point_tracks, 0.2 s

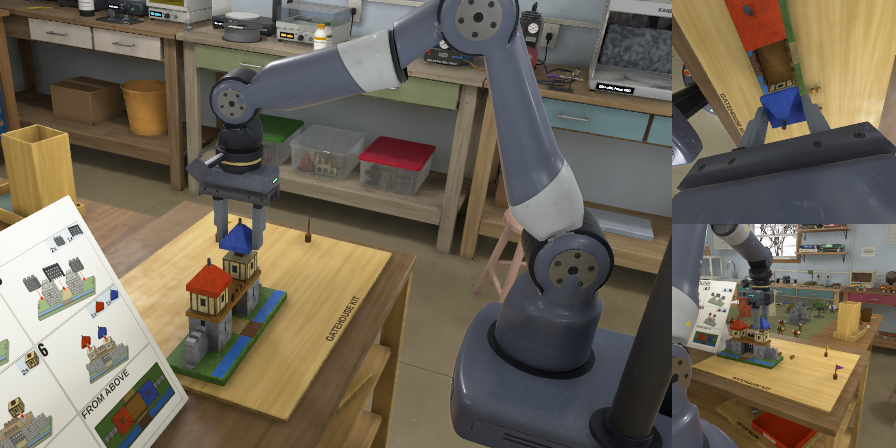R -150 21 984, -7 89 44, -95 -19 24, 48. Base. Camera 622, 7 -89 -45
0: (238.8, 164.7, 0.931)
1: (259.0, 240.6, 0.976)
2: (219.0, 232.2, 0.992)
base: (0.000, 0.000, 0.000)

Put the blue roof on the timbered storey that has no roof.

0: (238.8, 167.6, 0.934)
1: (257.0, 242.8, 0.980)
2: (220.9, 235.1, 0.995)
